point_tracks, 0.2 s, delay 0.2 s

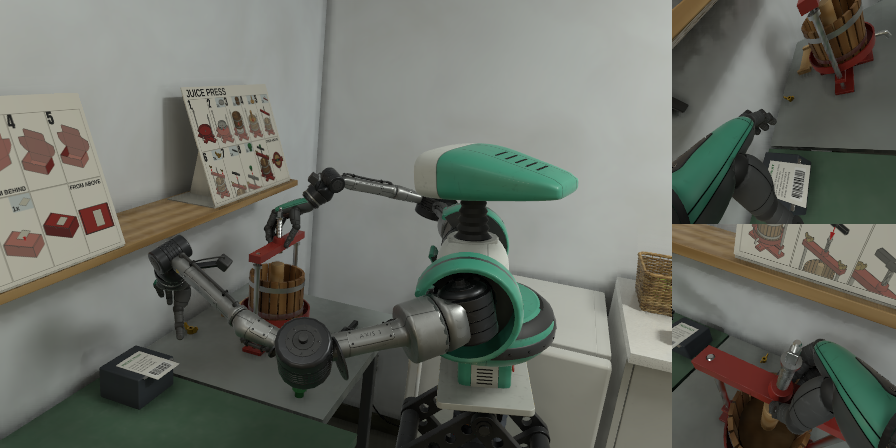R -153 48 1572, -22 97 -14, -94 -17 28, 27, tips 15 26 124, 21 69 125, 3 68 125, -12 67 121, -27 66 109. L -333 210 1257, -7 95 30, 21 30 -93, 96, tips 15 31 112, 21 -124 112, 4 -125 113, -13 -125 109, -30 -121 89. Base. Camera 775, 7 -96 -28
0: (288.2, 198.2, 1.589)
1: (286.2, 242.5, 1.566)
2: (270.1, 239.3, 1.579)
3: (0.015, 0.026, 0.124)
4: (0.021, 0.069, 0.125)
5: (0.003, 0.068, 0.125)
6: (-0.012, 0.067, 0.121)
7: (-0.027, 0.066, 0.109)
10: (179.9, 268.9, 1.221)
11: (179.4, 333.5, 1.203)
12: (181.2, 308.8, 1.311)
13: (0.015, 0.031, 0.112)
14: (0.021, -0.124, 0.112)
15: (0.004, -0.125, 0.113)
16: (-0.013, -0.125, 0.109)
17: (-0.030, -0.121, 0.089)
base: (0.000, 0.000, 0.000)

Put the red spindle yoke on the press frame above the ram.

0: (288.4, 200.9, 1.592)
1: (283.9, 244.7, 1.570)
2: (272.8, 242.5, 1.580)
3: (0.017, 0.068, 0.104)
4: (0.020, 0.046, 0.117)
5: (0.004, 0.054, 0.120)
6: (-0.012, 0.062, 0.120)
7: (-0.027, 0.063, 0.108)
10: (180.1, 268.8, 1.221)
11: (179.6, 333.5, 1.203)
12: (181.3, 308.7, 1.310)
13: (0.015, 0.032, 0.112)
15: (0.004, -0.125, 0.114)
16: (-0.012, -0.125, 0.109)
17: (-0.030, -0.120, 0.089)
